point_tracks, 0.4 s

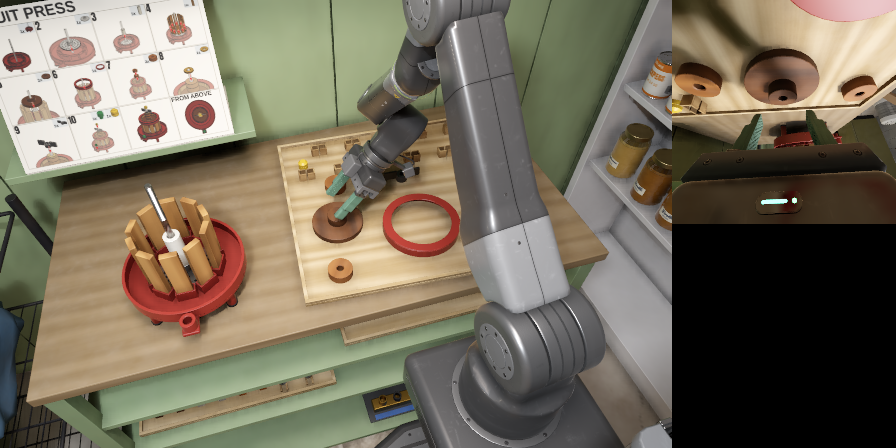R 2 -48 1045, -58 65 49, 26 72 -65, 62. Base. Camera 833, -5 -66 -75
0: (370.0, 161.6, 0.986)
1: (331.0, 188.2, 1.071)
2: (340.9, 214.3, 1.018)
base: (0.000, 0.000, 0.000)

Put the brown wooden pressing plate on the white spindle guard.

0: (370.1, 164.2, 0.990)
1: (331.4, 190.5, 1.076)
2: (341.2, 216.6, 1.022)
